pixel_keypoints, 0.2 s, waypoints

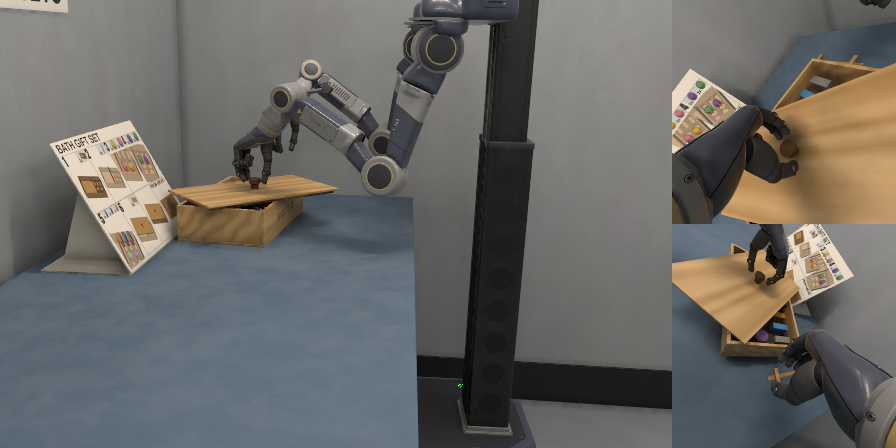R -147 -222 2036, -2 97 25, -69 17 -71, 32, tips 15 24 124, 21 70 126, 4 70 125, -12 71 122, -27 73 109. L -205 -119 1775, -2 97 25, 85 15 -51, 42, tips 15 -19 125, 24 -76 125, 6 -76 126, -10 -40 66, -22 -39 59. Base. Camera 475, 2 -97 -26

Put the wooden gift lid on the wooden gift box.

R449322500454383498443386502t500500500i500500500m500500500r500500500l500500500 L418363501427436502410431500t500500500i500501500m500501500r500500500l500500500 B500500500
